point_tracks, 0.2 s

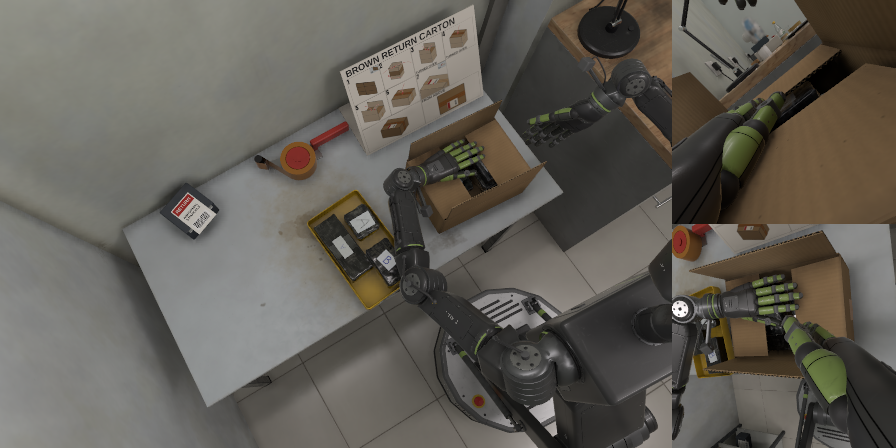R 499 -177 1220, -50 86 9, -23 -24 94, 28, tips 56 104 74, 27 144 97, 4 151 106, -17 145 97, -40 123 85. L 341 -144 1498, 46 4 89, -75 54 37, 30, tips 56 -104 74, 26 -144 97, 5 -154 101, -17 -145 97, -40 -123 85. Base. Camera 1482, -6 -28 -96
0: (573.6, 103.4, 1.209)
1: (552.4, 149.2, 1.198)
2: (539.8, 147.1, 1.243)
3: (0.056, 0.104, 0.074)
4: (0.027, 0.144, 0.097)
5: (0.004, 0.151, 0.106)
6: (-0.017, 0.145, 0.097)
7: (-0.040, 0.123, 0.085)
10: (440.8, 167.8, 1.392)
11: (445.2, 178.4, 1.507)
12: (459.5, 168.5, 1.489)
13: (0.056, -0.104, 0.074)
14: (0.026, -0.144, 0.097)
15: (0.005, -0.154, 0.101)
16: (-0.017, -0.145, 0.097)
17: (-0.040, -0.123, 0.085)
base: (0.000, 0.000, 0.000)

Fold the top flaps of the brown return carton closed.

0: (574.1, 107.5, 1.173)
1: (561.8, 160.6, 1.181)
2: (546.6, 155.9, 1.223)
5: (0.004, 0.153, 0.102)
6: (-0.018, 0.145, 0.097)
10: (440.5, 168.4, 1.395)
11: (445.2, 179.0, 1.510)
12: (459.4, 169.1, 1.491)
13: (0.056, -0.104, 0.075)
14: (0.026, -0.143, 0.097)
15: (0.005, -0.153, 0.102)
16: (-0.018, -0.149, 0.091)
